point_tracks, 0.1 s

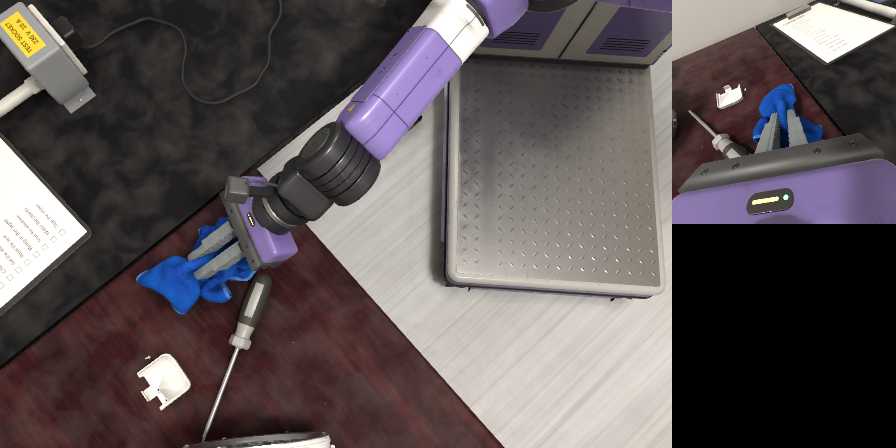R -183 54 834, -71 47 52, -41 -88 23, 14. Camera 1603, 0 -26 -97
0: (258.3, 221.2, 0.771)
1: (206.4, 273.6, 0.830)
2: (197.5, 251.4, 0.838)

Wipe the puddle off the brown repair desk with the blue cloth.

0: (257.7, 221.4, 0.771)
1: (209.0, 281.0, 0.828)
2: (194.2, 244.4, 0.841)
